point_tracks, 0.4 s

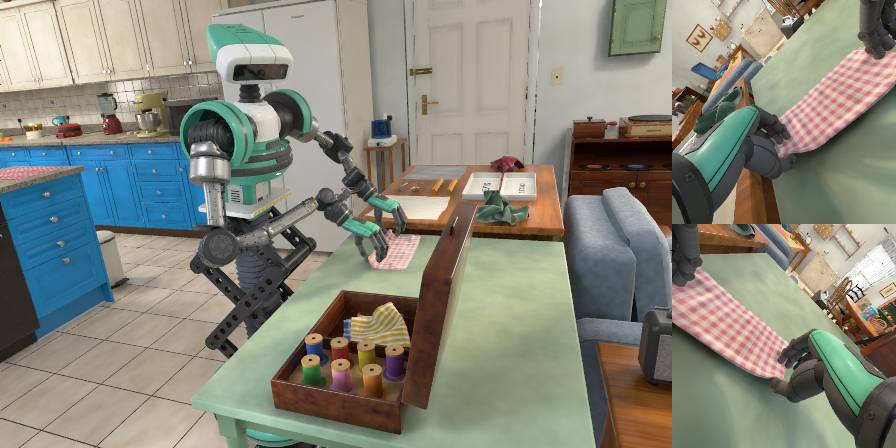R 111 95 1371, 23 94 24, 93 -13 -34, 26, tips 15 26 125, 21 67 126, 4 67 125, -13 67 121, -28 70 110. L 184 28 1550, 23 94 27, -85 6 53, 25, tips 15 -27 124, 21 -67 125, 4 -67 125, -13 -67 122, -27 -69 109. Base. Camera 564, -9 -94 -32
0: (364.3, 216.8, 1.341)
1: (365.5, 256.4, 1.378)
2: (380.4, 254.7, 1.363)
3: (0.015, 0.026, 0.125)
4: (0.021, 0.067, 0.126)
5: (0.004, 0.067, 0.125)
6: (-0.013, 0.067, 0.121)
7: (-0.028, 0.070, 0.110)
10: (383.4, 197.0, 1.518)
11: (384.7, 231.8, 1.562)
12: (396.9, 231.1, 1.539)
13: (0.015, -0.027, 0.124)
14: (0.021, -0.067, 0.125)
15: (0.004, -0.067, 0.125)
16: (-0.013, -0.067, 0.122)
17: (-0.027, -0.069, 0.109)
base: (0.000, 0.000, 0.000)

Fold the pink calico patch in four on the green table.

0: (364.8, 215.3, 1.339)
1: (357.5, 253.3, 1.386)
2: (372.6, 254.7, 1.373)
3: (0.015, 0.027, 0.124)
6: (-0.013, 0.068, 0.122)
10: (384.0, 196.4, 1.516)
11: (377.1, 229.7, 1.569)
12: (389.6, 232.0, 1.548)
13: (0.015, -0.027, 0.125)
14: (0.021, -0.066, 0.126)
15: (0.004, -0.066, 0.125)
